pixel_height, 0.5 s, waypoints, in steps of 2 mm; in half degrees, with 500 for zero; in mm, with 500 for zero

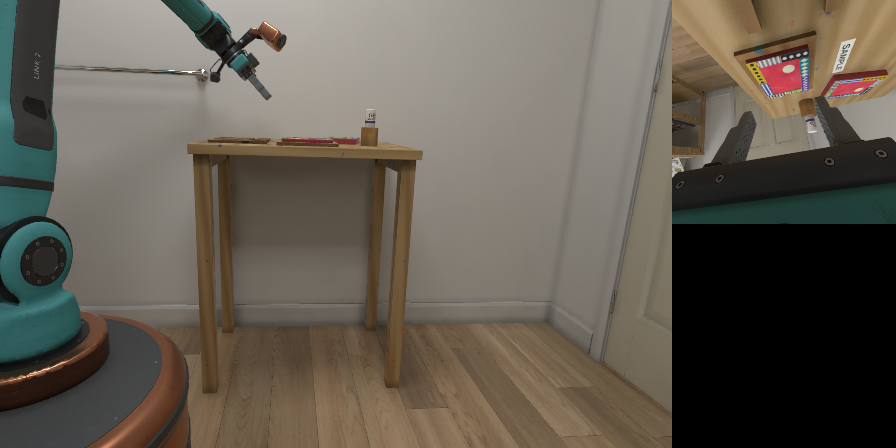R -208 -73 1320, 66 74 7, -10 0 99, 70. Camera 869, 1 23 97, 100 -3 0

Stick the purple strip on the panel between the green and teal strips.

R264093472500500500500
